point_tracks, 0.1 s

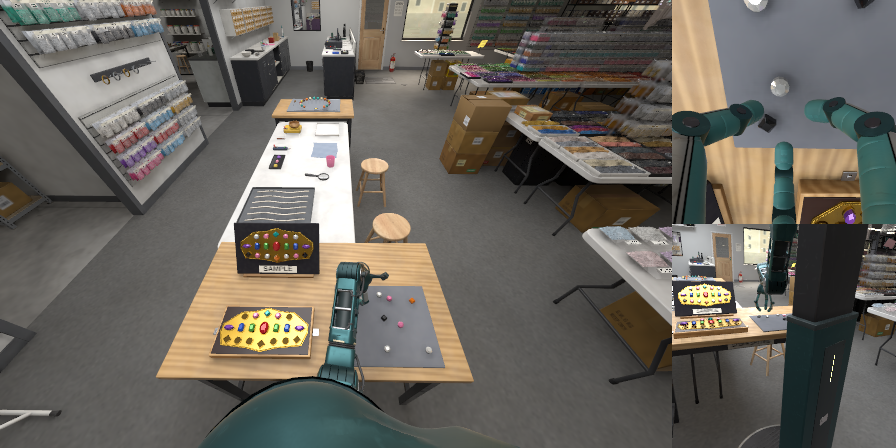R 72 261 833, 0 71 70, -49 61 -62, 42, tips 0 -29 153, 26 15 153, -26 15 153. Base. Head -19 45. Camera 833, 0 -71 -71
0: (356.7, 275.5, 0.749)
1: (358.0, 286.5, 0.853)
2: (350.7, 300.1, 0.814)
3: (0.000, -0.029, 0.153)
4: (0.026, 0.015, 0.153)
5: (-0.026, 0.015, 0.153)
base: (0.000, 0.000, 0.000)
head: (-0.339, 0.786)

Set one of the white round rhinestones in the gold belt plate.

0: (361.8, 277.4, 0.763)
1: (362.6, 287.8, 0.867)
2: (355.6, 301.1, 0.829)
4: (0.026, 0.014, 0.153)
5: (-0.026, 0.014, 0.153)
